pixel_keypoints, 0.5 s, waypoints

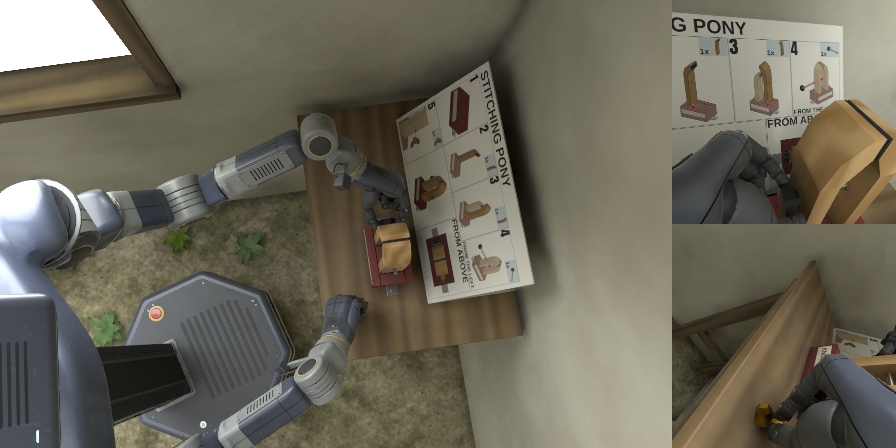R 42 191 1317, 50 8 86, -14 -97 18, 0, tips 15 38 125, 17 51 125, 6 43 71, -10 40 63, -21 39 57. L 104 -4 1236, 10 78 61, -99 14 -2, 16, tips 16 -25 124, 15 -67 125, 6 -45 63, -10 -43 56, -22 -42 51. Base. Camera 2169, 0 -18 -98

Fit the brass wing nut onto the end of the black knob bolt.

R490636495t502515495i501492496m500500495r500500495l500500496 L547421500546497500555495500t502481495i503519494m500500500r500500500l501501501 B500500500
